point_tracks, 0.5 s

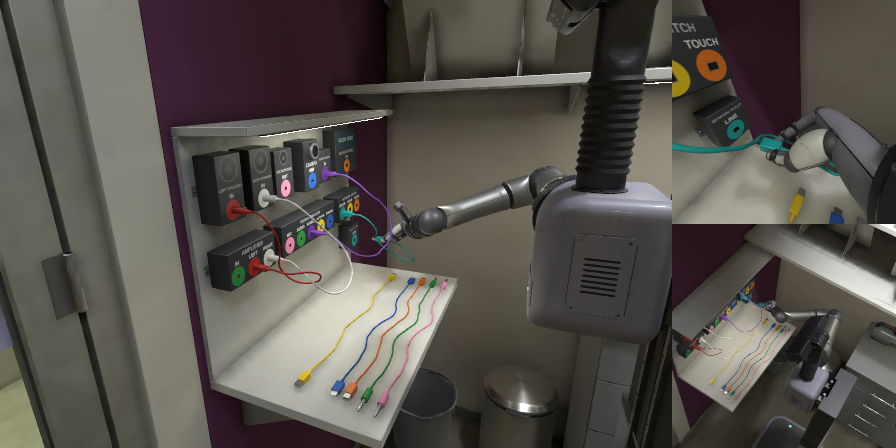R 148 46 1224, -74 51 43, 33 -28 90, 4, tips 13 27 105, 14 49 106, 6 38 54, -8 36 48. Base. Camera 534, -4 -95 -30
0: (416.3, 217.5, 1.173)
1: (382.6, 239.3, 1.214)
2: (384.4, 236.7, 1.235)
3: (0.013, 0.027, 0.105)
4: (0.014, 0.049, 0.106)
5: (0.006, 0.038, 0.054)
6: (-0.008, 0.036, 0.048)
base: (0.000, 0.000, 0.000)

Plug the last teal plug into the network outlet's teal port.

0: (401.6, 220.9, 1.198)
1: (370.6, 241.2, 1.251)
2: (372.9, 239.3, 1.268)
3: (0.014, 0.041, 0.101)
4: (0.015, 0.036, 0.101)
5: (0.006, 0.038, 0.053)
6: (-0.008, 0.036, 0.047)
